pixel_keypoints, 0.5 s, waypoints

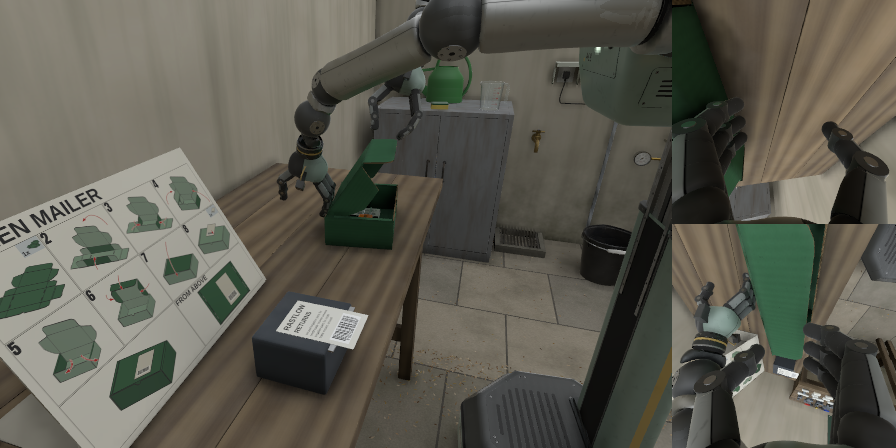R 122 -221 947, -31 95 9, 95 32 -2, 45, tips 0 -32 145, 23 30 147, 0 31 146, -23 30 147. L -78 -60 1040, -12 70 70, -96 -25 8, 90, tips 0 55 145, 23 -53 146, 0 -53 147, -23 -52 147. Base. Camera 460, -1 -90 -43

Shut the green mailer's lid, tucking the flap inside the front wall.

R530295487523377529553370513t500499500i500500500m500500500r500500500 L473407498446455497491472498t500500500i500499500m500500500r500499500 B500500500
